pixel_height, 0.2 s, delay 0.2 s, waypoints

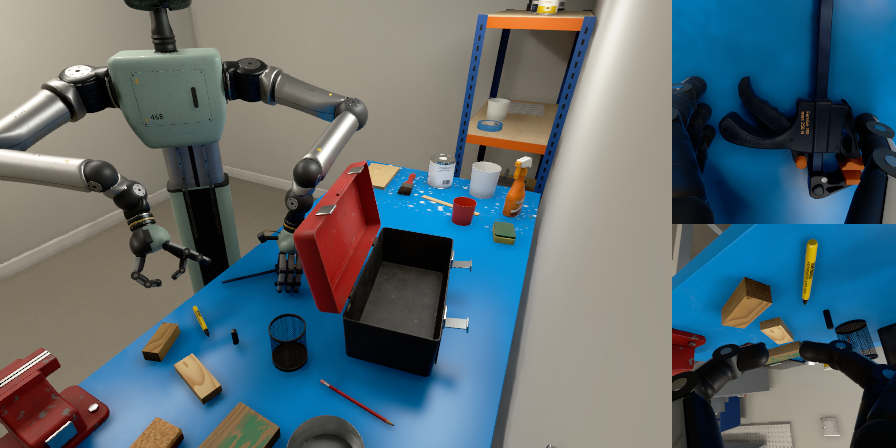R -413 602 729, 40 78 -48, 83 -9 55, 23, tips 0 -21 129, 23 102 129, 0 19 130, -23 103 129. L -152 695 886, -23 97 -10, -27 4 96, 124, tips 0 72 145, 23 -70 147, 0 -70 147, -23 -70 147. Camera 714, 0 51 86, 100 0 0

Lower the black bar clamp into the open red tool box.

R167282111499499500499t500500500i500500500m500500500r500500500 L284272018501500500496t500497500i500502500m500503500r500504500
